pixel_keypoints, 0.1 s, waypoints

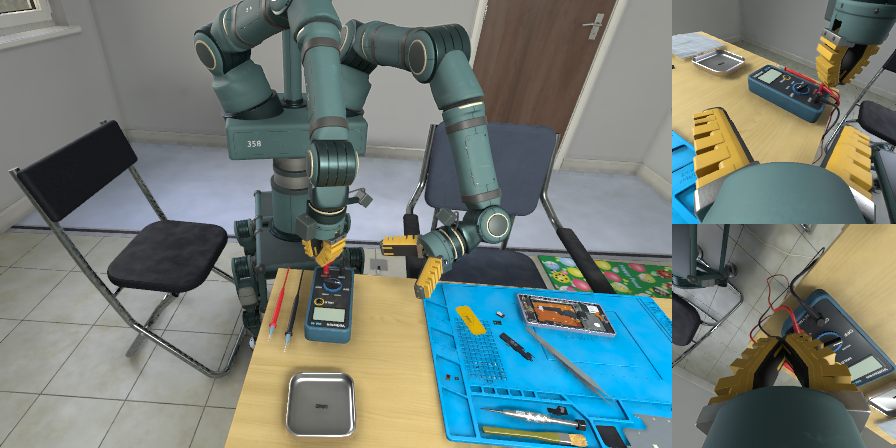R -30 56 725, -12 77 63, 70 52 -50, 0. L 113 84 703, -89 43 -15, -38 -53 75, 87. Camera 1272, 4 -83 -56

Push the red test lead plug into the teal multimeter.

R489477513480546512487555512 L615524499547543497574594502
